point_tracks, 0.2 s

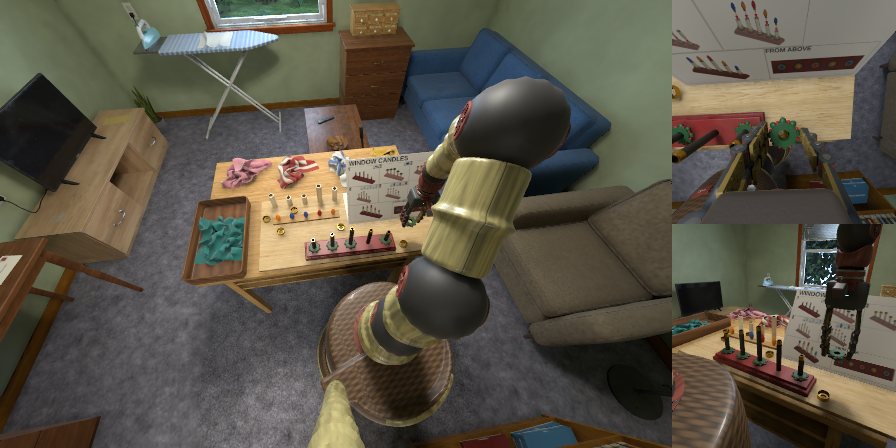R 306 -18 912, 1 52 86, 99 -11 5, 51. Camera 926, 0 -52 -85
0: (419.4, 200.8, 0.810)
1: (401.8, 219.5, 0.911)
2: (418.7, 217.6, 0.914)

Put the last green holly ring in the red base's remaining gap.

0: (408.4, 197.4, 0.786)
1: (392.4, 217.0, 0.886)
2: (407.5, 215.4, 0.890)
